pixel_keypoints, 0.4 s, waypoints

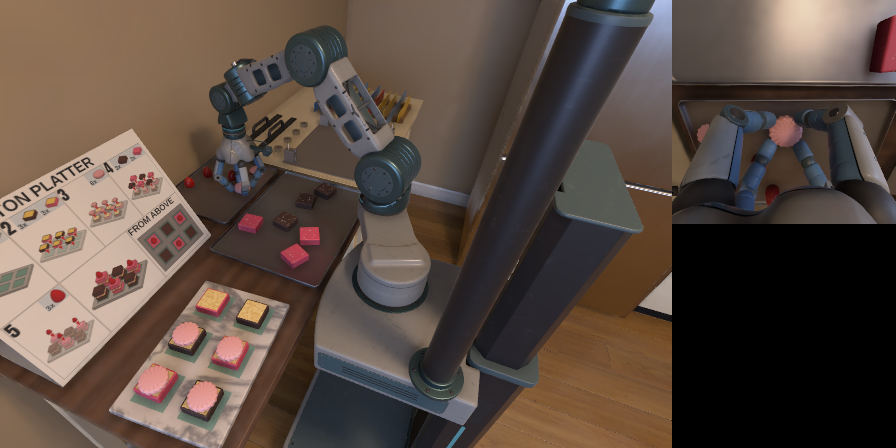R -275 -116 1052, -5 75 66, -92 23 -33, 40, tips 0 -27 157, 31 0 157, 0 31 157, -28 0 157. Base. Camera 645, 5 -75 -66

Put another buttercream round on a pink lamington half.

R395385429409440433393445437t500505498i491500497m500491497r508500497 B500500500
